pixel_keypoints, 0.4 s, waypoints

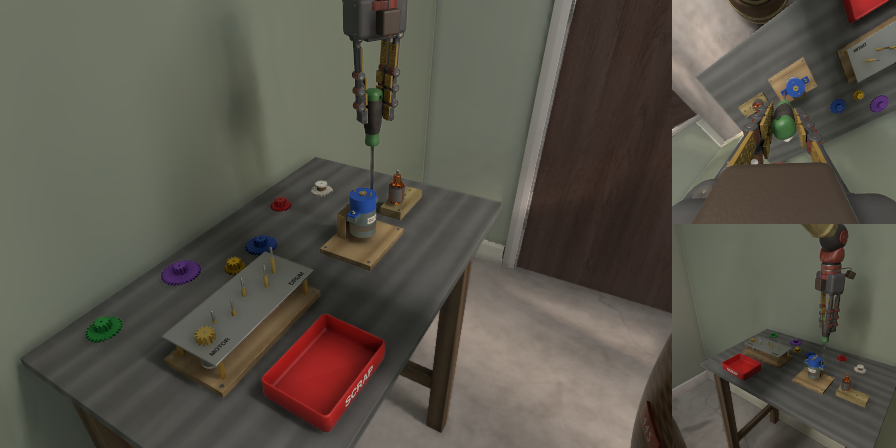R 65 -200 826, 3 84 55, -87 29 -40, 33. Camera 550, -3 -84 -55

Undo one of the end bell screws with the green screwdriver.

R537213496541321487530324505
